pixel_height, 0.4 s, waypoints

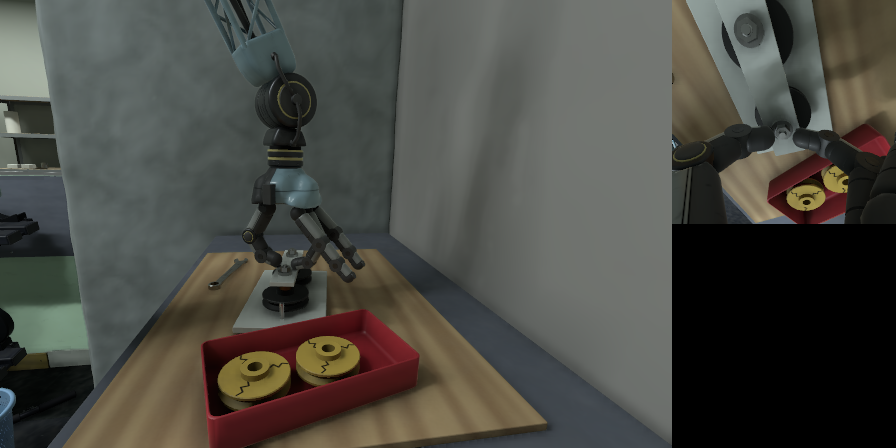R -85 198 550, 0 100 0, 95 0 -31, 18, tips 0 -22 157, 30 125 157, 0 20 161, -30 124 158. Camera 299, 1 21 98, 100 -2 0

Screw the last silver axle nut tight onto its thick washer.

R285265101500417500493t500504500i500501500m500495499r500501499
